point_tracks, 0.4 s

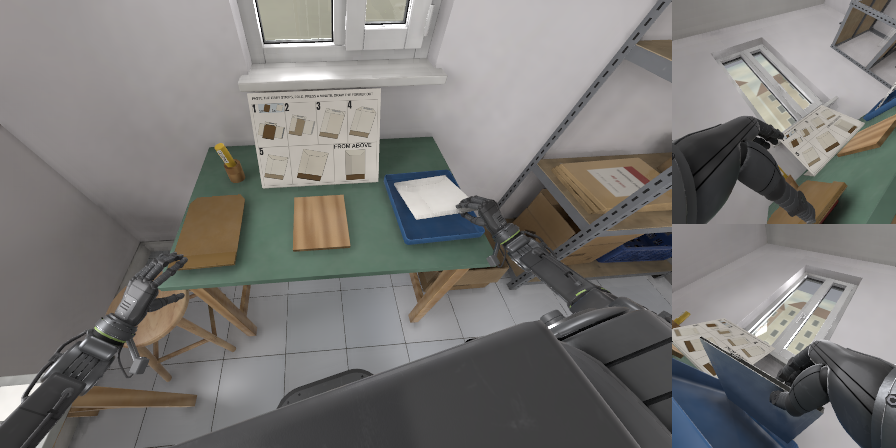R 363 -48 714, -53 -30 79, -27 -83 -49, 3, tips 13 28 104, 18 44 105, 3 43 105, -10 43 102, -23 42 91. L -347 123 548, 35 -25 90, -25 90 35, 81, tips 12 10 103, 18 -89 104, 4 -90 105, -11 -90 102, -24 -88 86. Base. Camera 633, 0 -60 -80
0: (504.1, 218.4, 0.619)
1: (459.7, 210.1, 0.720)
2: (459.6, 203.2, 0.709)
3: (0.013, 0.028, 0.104)
4: (0.018, 0.044, 0.105)
5: (0.003, 0.043, 0.105)
6: (-0.010, 0.043, 0.102)
7: (-0.023, 0.042, 0.091)
10: (117.9, 308.3, 0.440)
11: (179.1, 295.8, 0.565)
12: (180.2, 258.7, 0.530)
13: (0.012, 0.010, 0.103)
14: (0.018, -0.089, 0.104)
15: (0.004, -0.090, 0.105)
16: (-0.011, -0.090, 0.102)
17: (-0.024, -0.088, 0.086)
base: (0.000, 0.000, 0.000)

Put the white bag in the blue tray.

0: (491.3, 217.7, 0.646)
1: (454.0, 220.5, 0.757)
2: (451.9, 214.7, 0.753)
3: (0.014, 0.041, 0.100)
4: (0.017, 0.037, 0.102)
5: (0.003, 0.038, 0.102)
6: (-0.010, 0.043, 0.101)
7: (-0.023, 0.041, 0.091)
10: (117.9, 308.4, 0.440)
11: (179.2, 295.8, 0.565)
12: (180.2, 258.7, 0.530)
14: (0.018, -0.089, 0.105)
15: (0.004, -0.089, 0.105)
